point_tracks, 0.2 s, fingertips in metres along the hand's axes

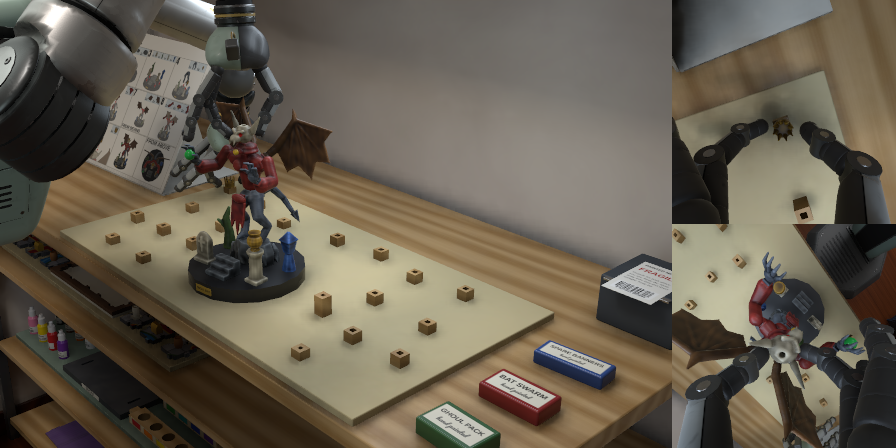R -137 -143 1338, 5 97 23, -99 7 -9, 28, tips 0 -24 144, 23 79 145, 0 22 146, -23 83 144. L -205 -88 1754, -11 74 66, 95 -12 30, 31, tips 0 25 145, 23 -103 129, 0 -23 147, -23 -103 129. Base. Camera 638, 0 -92 -39
0: (236.0, 43.2, 1.310)
1: (258.3, 124.9, 1.340)
2: (225.4, 126.9, 1.335)
3 thumb: (0.000, -0.024, 0.144)
4 index: (0.023, 0.079, 0.145)
5 middle: (0.000, 0.022, 0.146)
6 ring: (-0.023, 0.083, 0.144)
10: (231.4, 127.1, 1.675)
11: (242.1, 176.1, 1.762)
12: (216.3, 179.0, 1.747)
13 thumb: (0.000, 0.025, 0.145)
14 index: (0.023, -0.103, 0.129)
15 middle: (0.000, -0.023, 0.147)
16 ring: (-0.023, -0.103, 0.129)
base: (0.000, 0.000, 0.000)

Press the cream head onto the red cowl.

0: (235.9, 43.4, 1.310)
1: (264.0, 124.8, 1.341)
2: (219.5, 127.5, 1.335)
3 thumb: (0.000, -0.033, 0.145)
4 index: (0.023, 0.093, 0.137)
5 middle: (0.000, 0.029, 0.146)
6 ring: (-0.023, 0.094, 0.136)
10: (231.3, 126.9, 1.675)
11: (242.0, 176.0, 1.762)
12: (216.3, 178.9, 1.746)
15 middle: (0.000, -0.022, 0.147)
